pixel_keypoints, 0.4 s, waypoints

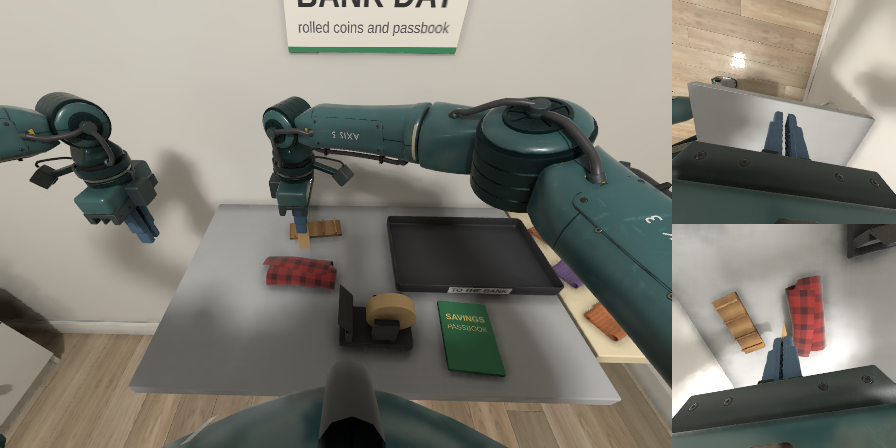R -68 3 560, 0 73 68, -5 68 -73, 1. L -339 18 512, 1 73 68, 5 -68 73, 6. Base. Camera 1267, 0 -73 -69

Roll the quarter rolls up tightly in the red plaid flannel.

R459431507466502503464510510 L277431499318504504308523497 B500500500
